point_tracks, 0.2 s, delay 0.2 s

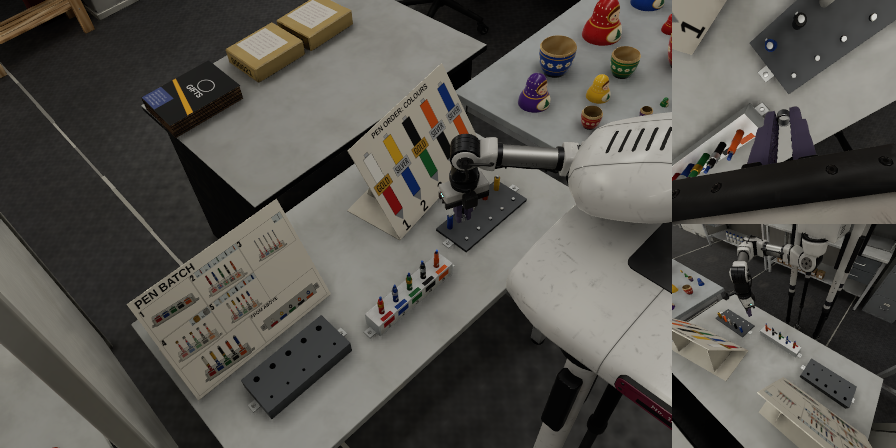R 319 -21 1561, 13 63 77, 95 -31 9, 14. Base. Camera 1362, -13 -63 -77
0: (463.1, 182.4, 1.468)
1: (455.5, 216.8, 1.559)
2: (468.2, 212.6, 1.562)
base: (0.000, 0.000, 0.000)

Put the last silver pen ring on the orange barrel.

0: (440.5, 200.8, 1.420)
1: (437.2, 234.9, 1.510)
2: (444.3, 231.4, 1.514)
